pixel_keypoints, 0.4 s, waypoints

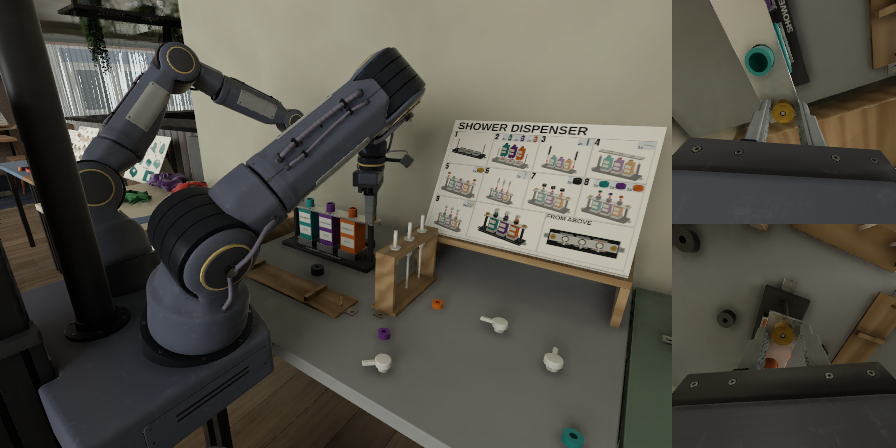R 89 -22 930, 2 94 34, -25 34 -91, 38. L -124 -78 1095, 2 94 34, -90 16 -40, 31. Base. Camera 444, -2 -94 -35

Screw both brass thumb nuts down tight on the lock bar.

R534417500534482489533489512 L456401500453462502463458498 B500500500
